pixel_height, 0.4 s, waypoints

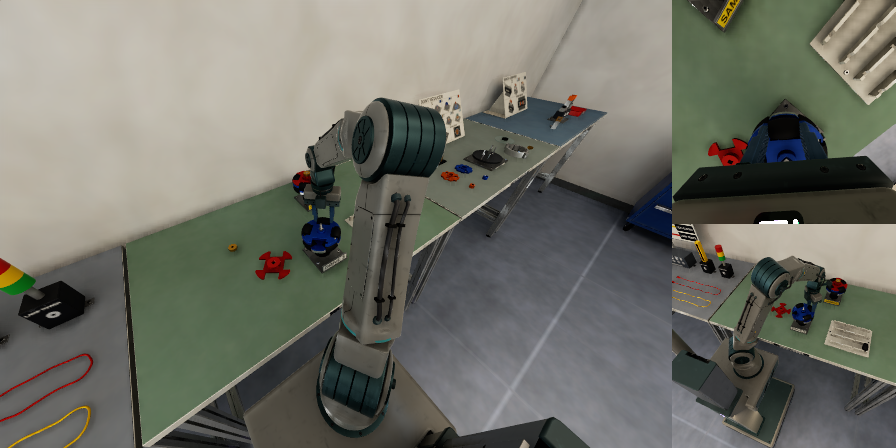R -42 512 575, 0 100 1, 99 1 -13, 43. Base. Camera 634, 0 69 73, 100 0 0

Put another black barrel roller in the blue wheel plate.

R323217120500500500511 B500500500
